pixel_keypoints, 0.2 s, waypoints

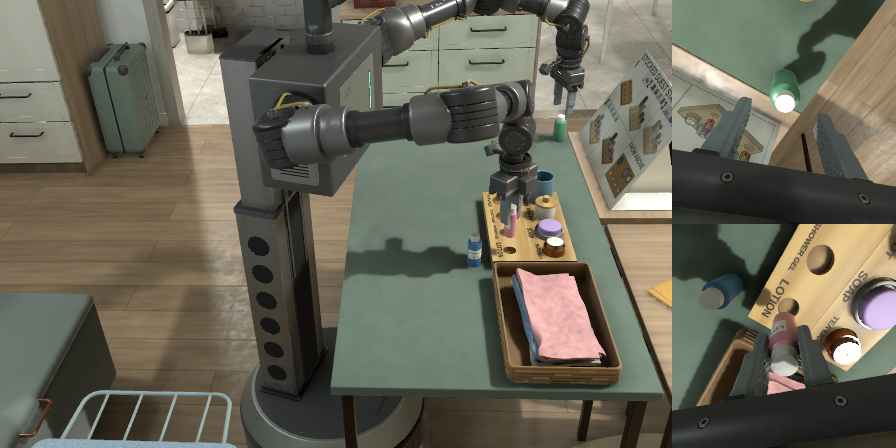R 396 -19 1688, 6 83 56, 76 -40 51, 26. L 660 -344 2160, 6 82 56, -23 -54 81, 61. Base. Camera 1081, -6 -83 -56

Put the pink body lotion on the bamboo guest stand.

R677425504667497505678487502 L729264500 B500500500
